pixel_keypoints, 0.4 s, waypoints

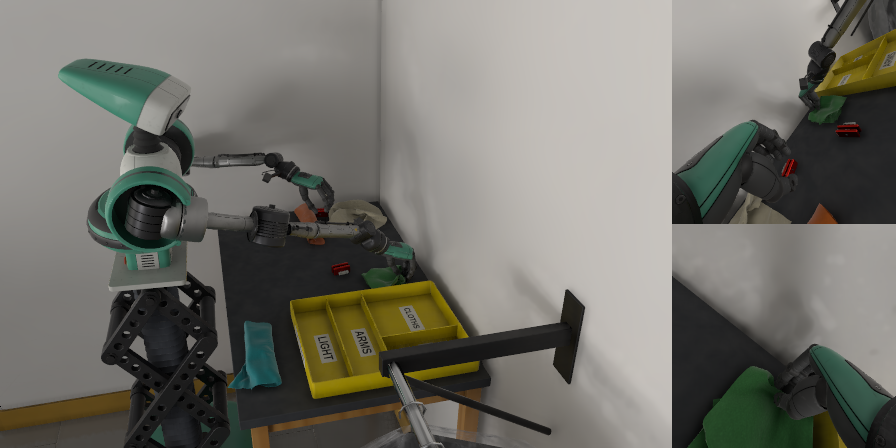R 205 148 1938, 19 84 51, 94 -31 16, 1, tips 13 34 125, 22 49 125, 3 50 126, -13 48 122, -28 49 109. L -49 -50 2079, 37 88 30, -84 18 51, 28, tips 15 -25 124, 21 -68 126, 4 -68 126, -12 -69 122, -27 -71 109. Base. Camera 1069, -3 -88 -47

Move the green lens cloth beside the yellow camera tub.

R560522500559575498573567501t502489500i499521501m500518499r500521500l500521501 L470426500477478501491474499t500500500i500500500m501500500r500500500l500501500 B500500500
